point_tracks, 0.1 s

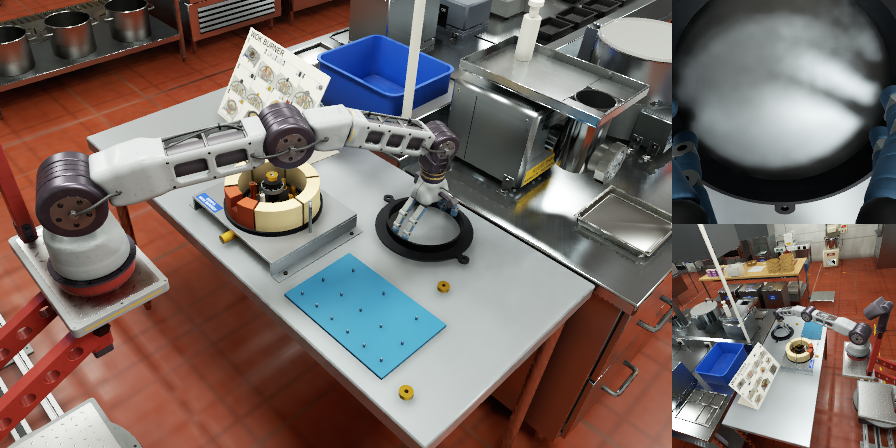R 229 -1 1531, -4 76 65, -81 36 -46, 126, tips 18 -87 134, 18 83 142, -18 83 142, -18 -86 141. Base. Camera 1012, 3 -76 -65
0: (429.6, 185.8, 1.453)
1: (443.5, 212.8, 1.565)
2: (401.7, 232.9, 1.498)
3: (0.018, -0.087, 0.134)
4: (0.018, 0.083, 0.142)
5: (-0.018, 0.083, 0.142)
6: (-0.018, -0.086, 0.141)
base: (0.000, 0.000, 0.000)

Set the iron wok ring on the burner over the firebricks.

0: (429.9, 178.5, 1.439)
1: (443.7, 206.1, 1.552)
2: (402.1, 226.6, 1.483)
3: (0.021, -0.124, 0.097)
4: (0.018, 0.128, 0.093)
5: (-0.018, 0.128, 0.092)
6: (-0.018, -0.115, 0.110)
